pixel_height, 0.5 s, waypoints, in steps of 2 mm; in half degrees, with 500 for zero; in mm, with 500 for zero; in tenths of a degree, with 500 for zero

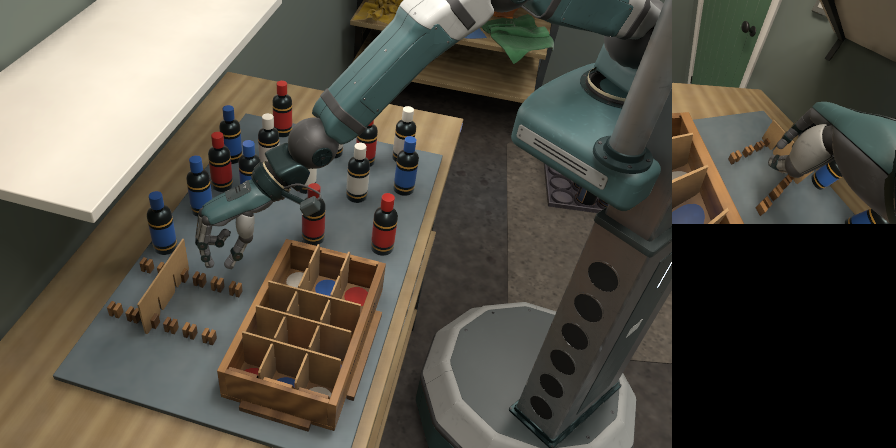R -154 755 708, -18 95 -26, -96 -22 -16, 6, tips 15 32 124, 16 62 126, 6 44 74. Base. Camera 1690, 3 69 73, 100 -4 0

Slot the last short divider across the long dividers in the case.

R170254461456546483499t500500500i500500500m500499500 B500500500
